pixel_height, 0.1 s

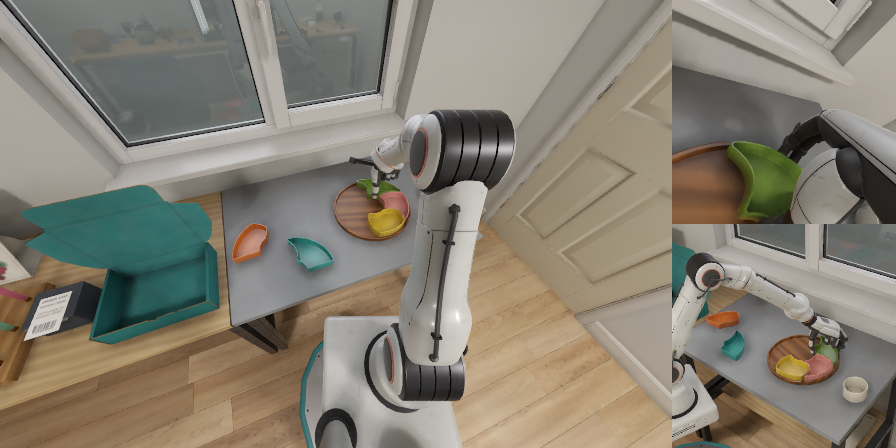R 181 681 714, 0 100 0, 31 -1 95, 90, tips 21 9 177, 34 120 178, 9 120 177, -14 61 79, -31 59 72. Base. Camera 727, 0 80 60, 100 0 0

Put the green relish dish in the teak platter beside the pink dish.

R377185047500500500486t502533497i499484499m499484498r500500500l501500501 B500500500
